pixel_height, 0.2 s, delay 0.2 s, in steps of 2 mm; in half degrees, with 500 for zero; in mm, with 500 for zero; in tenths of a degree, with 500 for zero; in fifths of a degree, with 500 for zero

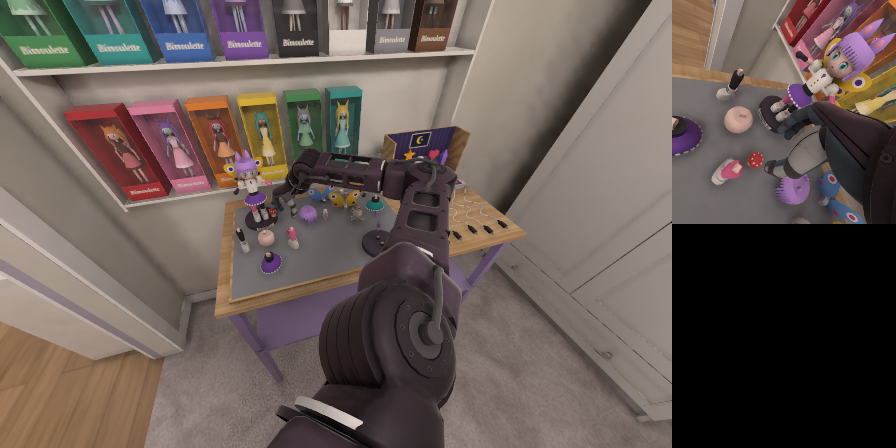R -150 437 514, 0 100 -1, -83 1 56, 40, tips 13 13 105, 20 66 105, 5 66 105, -8 34 56, -18 33 50. Base. Head -68 43. Camera 1349, 0 69 73, 100 0 0

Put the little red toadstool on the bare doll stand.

R292217437501503500500t500500500i500500500m500500500r500500499l499500500 B500500500
